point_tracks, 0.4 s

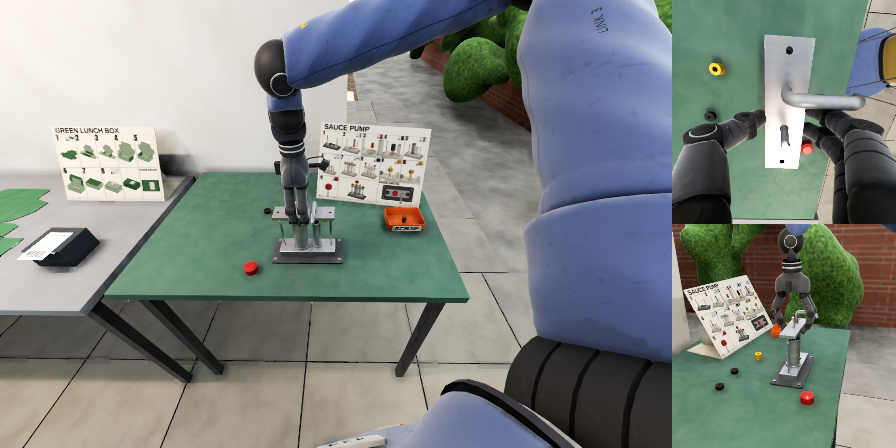R -98 -37 694, 3 75 66, -2 66 -75, 46, tips 0 -34 176, 15 35 178, -15 35 178. Camera 609, 0 -74 -67
0: (295.1, 172.8, 0.615)
1: (302.3, 203.1, 0.718)
2: (299.5, 217.3, 0.669)
3: (0.000, -0.034, 0.176)
4: (0.015, 0.035, 0.178)
5: (-0.015, 0.035, 0.178)

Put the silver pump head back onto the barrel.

0: (295.6, 175.8, 0.620)
1: (302.3, 207.0, 0.719)
2: (300.2, 218.0, 0.680)
3: (0.000, -0.012, 0.169)
4: (0.015, 0.017, 0.173)
5: (-0.015, 0.017, 0.174)
